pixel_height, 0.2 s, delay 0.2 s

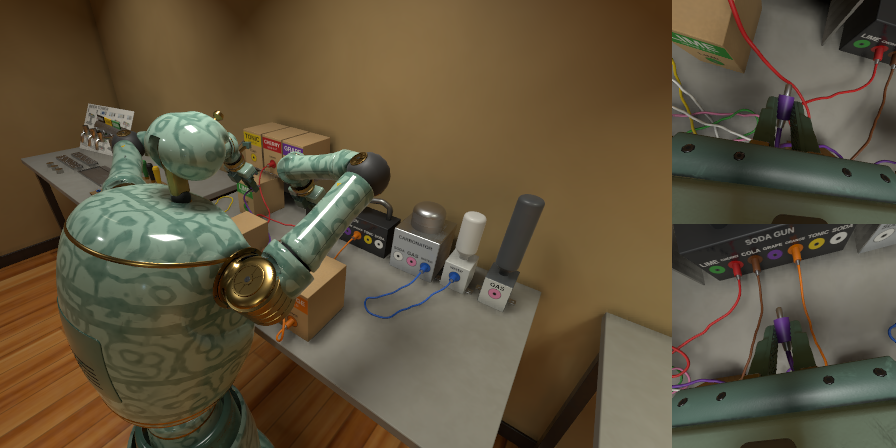R -36 516 939, 31 86 40, 80 -2 -60, 17. L -284 523 1118, 29 87 40, 81 0 -59, 16. Base. Camera 732, 2 51 86, 100 -4 0

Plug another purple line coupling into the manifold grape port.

R317211214500500500484 L253186210500500500484 B500500500
